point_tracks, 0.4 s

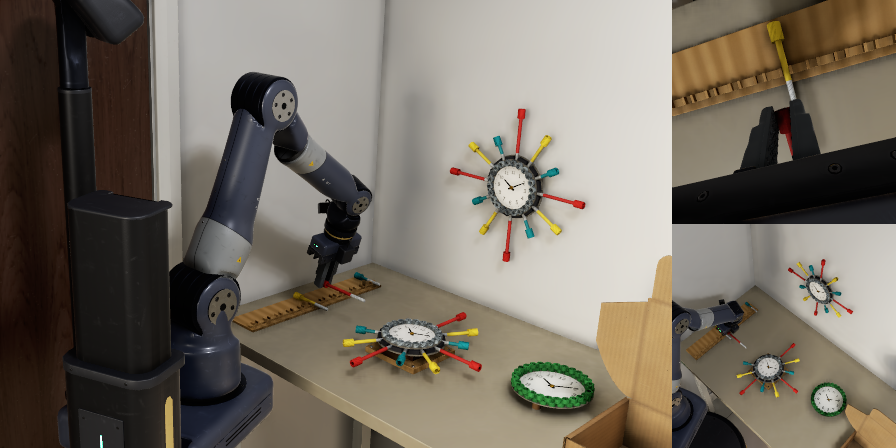R -28 123 1921, -26 82 51, 71 -19 67, 14. Camera 1607, 4 -95 -31
0: (336.8, 234.8, 1.859)
1: (316.8, 280.9, 1.909)
2: (328.0, 277.3, 1.932)

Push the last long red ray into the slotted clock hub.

0: (354.5, 251.5, 1.844)
1: (334.9, 297.5, 1.895)
2: (344.5, 294.1, 1.915)
